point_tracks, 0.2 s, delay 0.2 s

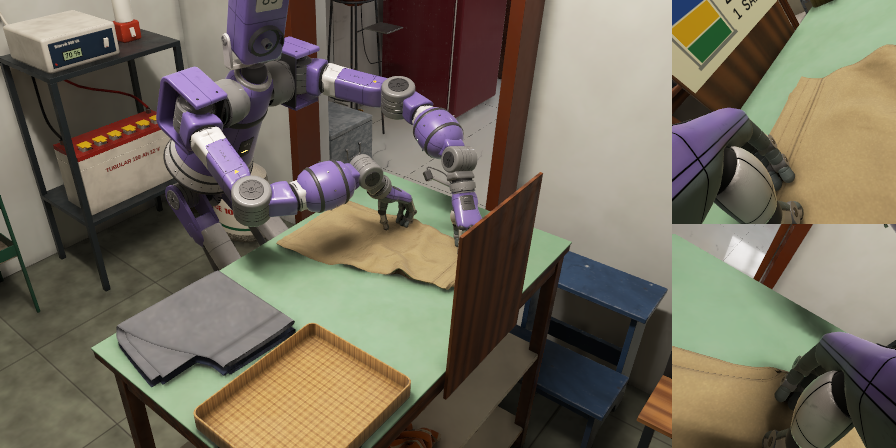R 155 -4 1754, 2 84 54, 83 -32 47, 30, tips 15 24 125, 21 70 125, 4 70 125, -13 70 122. L 317 57 1654, 2 84 54, -15 -53 84, 20, tips 15 -29 124, 21 -64 125, 4 -64 125, -13 -59 122. Base. Camera 1766, -2 -84 -54
0: (393.4, 182.8, 1.690)
1: (384.8, 224.5, 1.743)
2: (399.4, 218.6, 1.766)
3: (0.015, 0.024, 0.125)
4: (0.021, 0.070, 0.125)
5: (0.004, 0.070, 0.125)
6: (-0.013, 0.070, 0.122)
10: (463.1, 205.1, 1.590)
11: (456.8, 241.2, 1.671)
12: (461.6, 249.8, 1.638)
13: (0.015, -0.029, 0.124)
14: (0.021, -0.064, 0.125)
15: (0.004, -0.064, 0.125)
16: (-0.013, -0.059, 0.122)
base: (0.000, 0.000, 0.000)

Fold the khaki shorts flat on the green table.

0: (393.6, 183.6, 1.691)
1: (385.0, 225.3, 1.744)
2: (399.4, 219.4, 1.767)
3: (0.015, 0.026, 0.124)
4: (0.021, 0.071, 0.126)
5: (0.003, 0.070, 0.126)
10: (463.4, 205.8, 1.591)
11: (456.9, 241.6, 1.673)
12: (461.8, 250.5, 1.639)
14: (0.021, -0.064, 0.126)
base: (0.014, 0.034, 0.000)
